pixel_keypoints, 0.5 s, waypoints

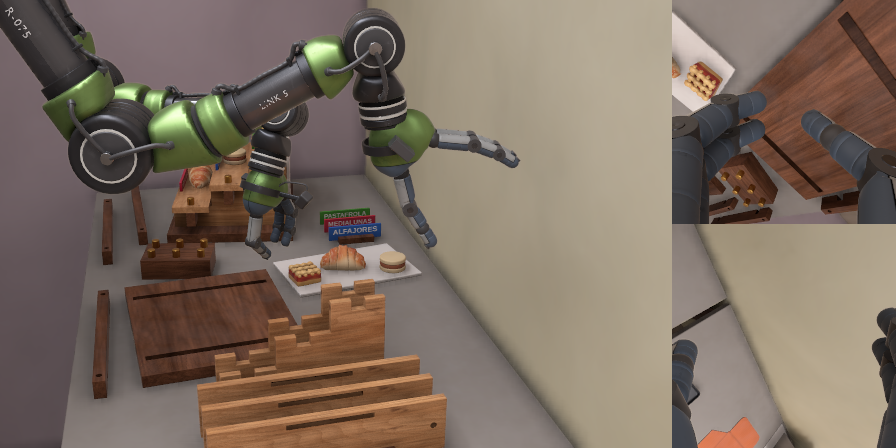R 168 -35 1116, 76 60 25, 65 -71 -27, 126, tips 0 -75 146, 12 74 147, -12 74 147. L -109 34 1488, 7 78 62, -52 56 -65, 26, tips 0 22 145, 12 -21 147, -12 -21 147. Base. Camera 753, 0 -93 -37

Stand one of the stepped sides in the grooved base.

R561374499591520499669399499i500500500m500500500 L439450476438552471451527477t500500500i500500500m500500500
